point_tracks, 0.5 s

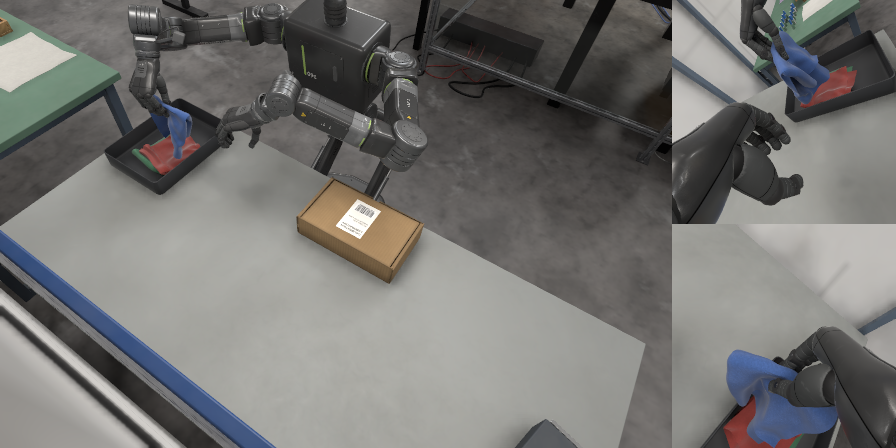R -461 -308 1212, 17 55 82, -35 81 -48, 0, tips 20 41 125, 20 56 127, 8 50 127, -12 44 120, -28 49 109. L -246 -215 1160, -17 56 81, 96 27 1, 40, tips 15 -19 124, 20 -74 126, 4 -74 125, -13 -75 122, -27 -77 109. Base. Camera 1883, 3 -59 -80
0: (141.4, 72.5, 1.114)
1: (166.5, 106.7, 1.217)
2: (162.6, 111.7, 1.207)
3: (0.020, 0.041, 0.125)
4: (0.020, 0.056, 0.127)
5: (0.008, 0.050, 0.127)
6: (-0.012, 0.044, 0.120)
7: (-0.028, 0.049, 0.109)
10: (239.8, 103.7, 1.062)
11: (251.2, 142.9, 1.160)
12: (228.8, 136.6, 1.159)
13: (0.015, -0.019, 0.124)
14: (0.020, -0.074, 0.126)
15: (0.004, -0.074, 0.125)
16: (-0.013, -0.075, 0.122)
17: (-0.027, -0.077, 0.109)
base: (0.000, 0.000, 0.000)

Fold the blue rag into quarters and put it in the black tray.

0: (143.1, 66.9, 1.140)
1: (167.1, 99.1, 1.246)
2: (164.7, 104.4, 1.236)
3: (0.019, 0.076, 0.108)
4: (0.019, 0.033, 0.117)
5: (0.005, 0.038, 0.120)
6: (-0.012, 0.043, 0.120)
10: (234.3, 105.8, 1.083)
11: (246.3, 144.4, 1.180)
12: (224.3, 138.2, 1.180)
16: (-0.012, -0.075, 0.122)
